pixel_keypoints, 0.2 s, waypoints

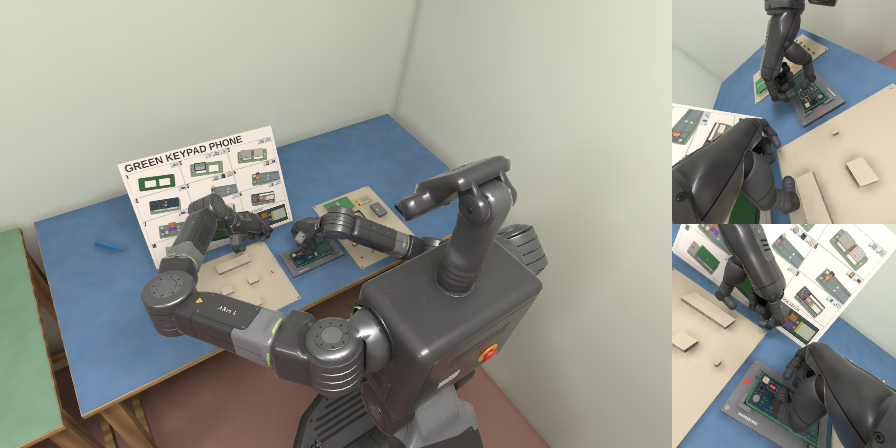R -100 72 1256, -18 71 68, -58 -64 51, 3, tips 18 34 106, 18 61 108, 6 43 74, -10 40 66, -22 39 60. L -238 64 1243, -8 67 74, -79 41 -46, 29, tips 16 -16 107, 16 -78 108, 6 -44 74, -10 -40 66, -22 -39 60. Base. Camera 1015, 9 -67 -74

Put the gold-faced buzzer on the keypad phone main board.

R477488505476538503469528505t500497500i500503500m500500500r499501500l500500500 L414489500408538498425525502t500498500i500500500m500500500r500500499l500500500 B499501500
